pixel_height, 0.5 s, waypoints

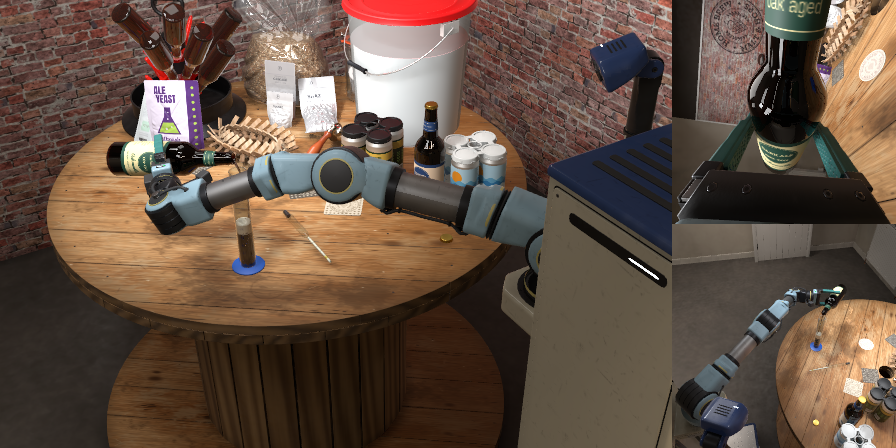R -410 875 1584, -21 3 98, 9 100 -1, 73. Camera 1136, -2 56 83, 100 4 0

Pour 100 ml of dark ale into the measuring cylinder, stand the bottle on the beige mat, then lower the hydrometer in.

R162154263500500501490
